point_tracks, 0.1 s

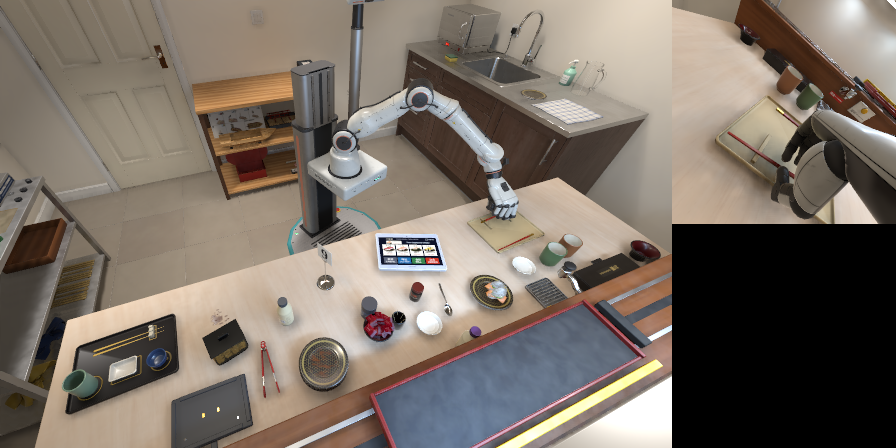R 742 -36 1384, 0 72 69, 46 62 -64, 1, tips 24 50 155, 26 83 157, 9 62 105, -14 57 94, -30 56 85. Base. Camera 985, 0 -70 -72
0: (505.5, 194.9, 1.301)
1: (493.4, 213.9, 1.390)
2: (497.1, 216.6, 1.377)
3: (0.024, 0.050, 0.155)
4: (0.026, 0.083, 0.157)
5: (0.009, 0.062, 0.105)
6: (-0.014, 0.057, 0.094)
7: (-0.030, 0.056, 0.085)
base: (0.000, 0.000, 0.000)

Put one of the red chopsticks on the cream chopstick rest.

0: (504.9, 195.7, 1.305)
1: (492.9, 214.7, 1.394)
2: (496.5, 217.4, 1.381)
4: (0.026, 0.084, 0.157)
5: (0.009, 0.062, 0.106)
